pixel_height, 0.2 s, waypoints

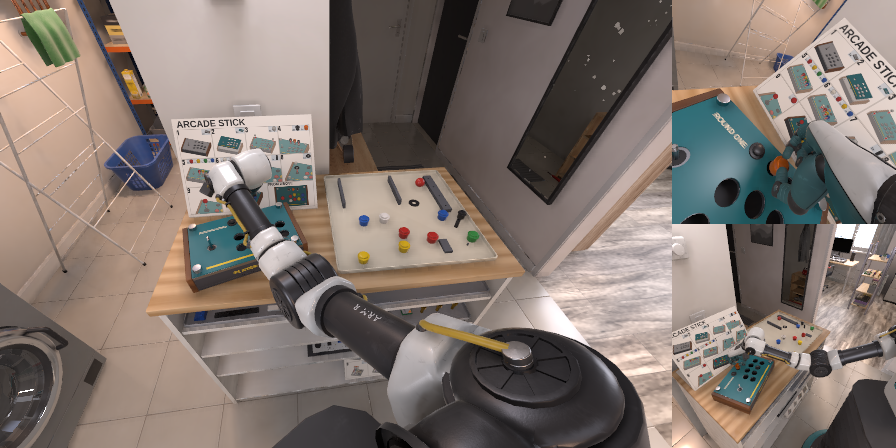R -255 526 602, 0 100 0, -61 0 79, 6, tips 18 32 107, 18 60 108, 6 45 63, -10 42 56, -22 41 51. Base. Head -38 42. Camera 611, 1 69 73, 100 -2 0

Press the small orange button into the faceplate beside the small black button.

R245215071500500500494t500505497i500494498m500499501r500500500l500500500 B500500500
